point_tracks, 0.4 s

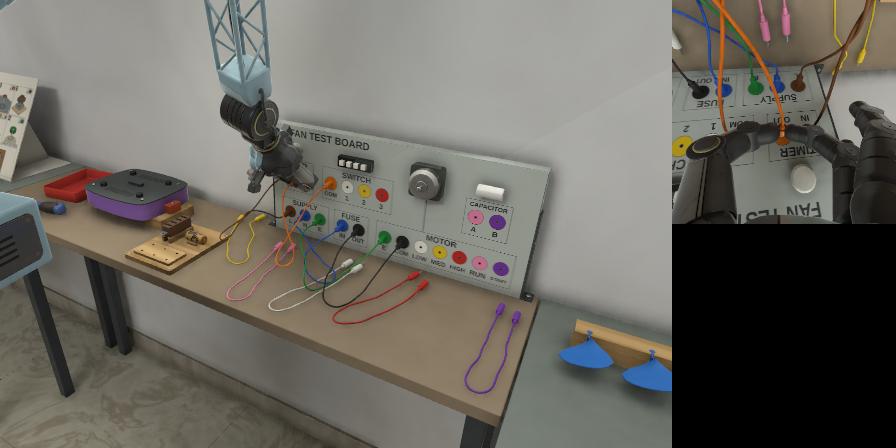R -103 -100 1144, 21 39 90, -86 -37 36, 5, tips 0 -17 158, 30 94 176, 0 11 161, -30 95 176. Camera 601, 2 -89 -45
0: (275.6, 155.3, 1.036)
1: (296.0, 182.9, 1.139)
2: (287.5, 179.4, 1.148)
3: (0.000, -0.017, 0.158)
4: (0.030, 0.094, 0.176)
5: (0.000, 0.011, 0.161)
6: (-0.030, 0.095, 0.176)

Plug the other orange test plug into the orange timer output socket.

0: (278.0, 155.7, 1.042)
1: (296.6, 181.9, 1.148)
2: (289.5, 179.3, 1.154)
3: (0.000, -0.008, 0.151)
5: (0.000, -0.004, 0.152)
6: (-0.030, 0.094, 0.176)
